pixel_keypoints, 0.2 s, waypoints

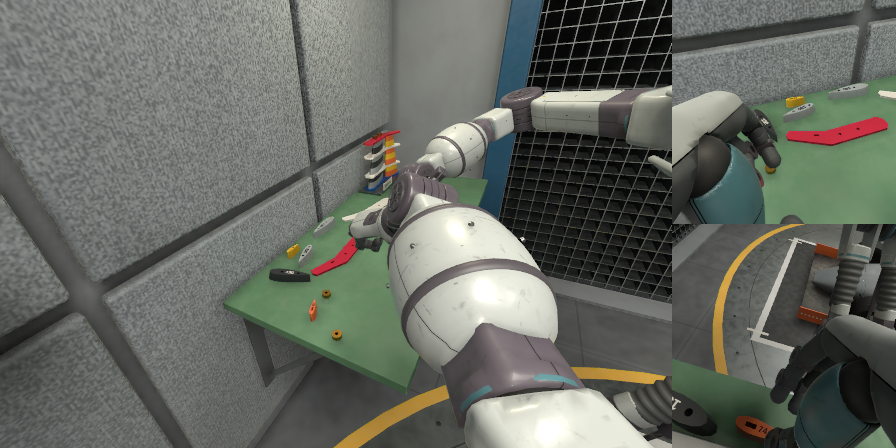R 360 41 1001, 8 65 76, 81 40 -43, 25, tips 21 35 153, 34 81 154, 9 80 155. L 108 58 692, 31 57 76, 85 19 -49, 35, tips 23 -20 140, 24 -96 141, 8 -55 92. Base. Camera 1422, -8 -87 -49

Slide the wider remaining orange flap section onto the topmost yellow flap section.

R612481522t500500500m500501500 L534490500t500500500m500500500 B500500500
